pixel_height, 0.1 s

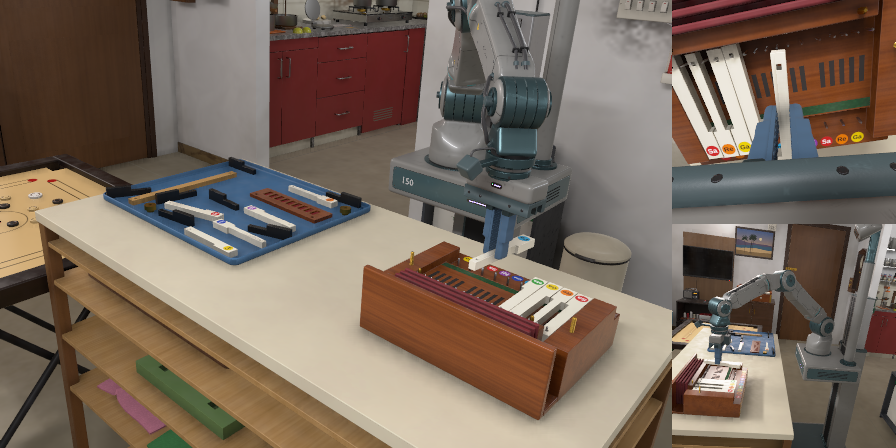R 262 400 866, 0 100 0, -67 0 75, 10. Base. Camera 551, 2 39 92, 100 -4 0

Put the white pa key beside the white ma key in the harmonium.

R503265129499490501490 B500500500
